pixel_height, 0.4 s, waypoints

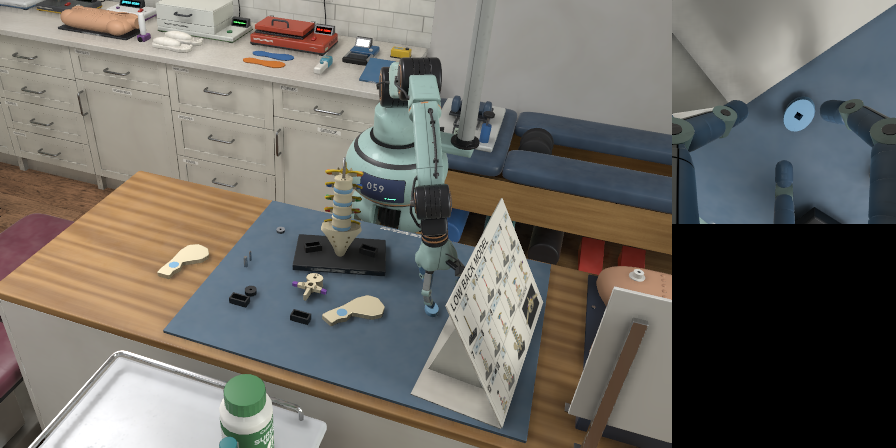R 274 982 1152, 17 99 -1, -99 17 1, 70, tips 0 -43 147, 37 22 147, -37 22 146. Base. Camera 1054, 2 57 82, 100 -3 0

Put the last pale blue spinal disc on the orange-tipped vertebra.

R438304028500499499501i500500500m500500500 B500500500
